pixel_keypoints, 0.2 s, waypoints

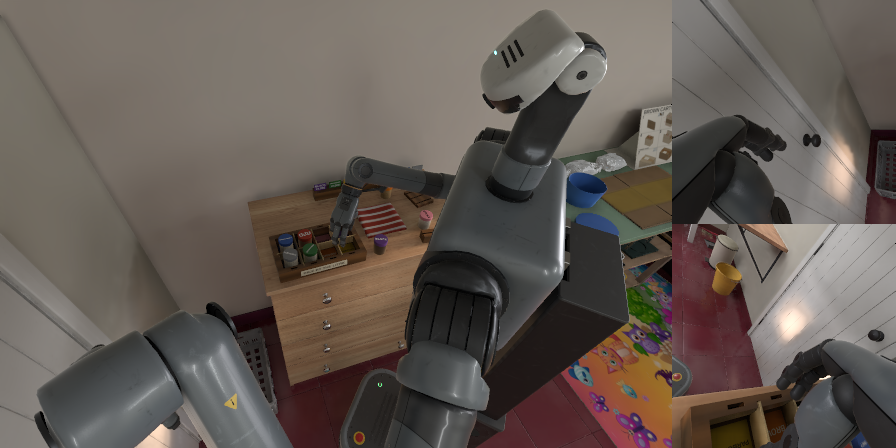R 29 35 1090, -5 69 72, -44 63 -63, 57, tips 17 10 124, 27 83 125, 6 84 125, -13 41 67. L -255 218 426, -2 69 72, 89 33 -30, 96, tips 17 13 122, 29 -106 123, 6 -107 125, -18 -107 121. Base. Camera 920, 2 -70 -72

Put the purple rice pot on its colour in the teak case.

R528470516529499513520521514t500500500i500500500m500500500r500500500 L252697500 B500500500
